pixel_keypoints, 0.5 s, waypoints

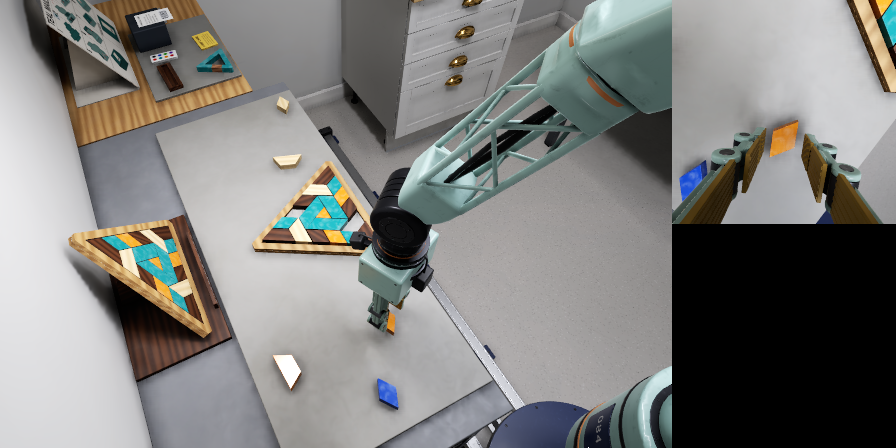R 105 173 926, 1 58 81, 60 -65 46, 50. Base. Camera 926, -1 -58 -81

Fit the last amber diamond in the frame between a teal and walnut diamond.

R555592521540653519559615519 B500500500
